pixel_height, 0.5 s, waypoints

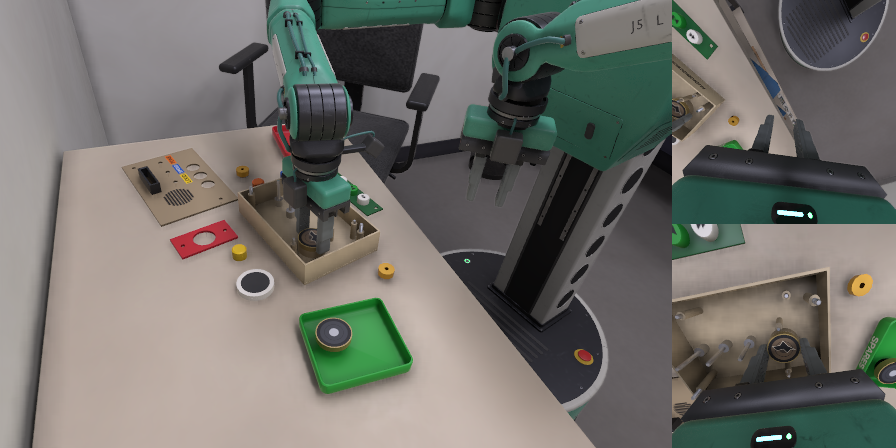R -8 474 546, 0 100 -1, 59 -1 -81, 46. L 241 373 540, 0 100 0, 96 0 -27, 30. Base. Camera 506, 4 63 77, 100 -6 0

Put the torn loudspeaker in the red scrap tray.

R313207081500500500497 L485192133 B500500500
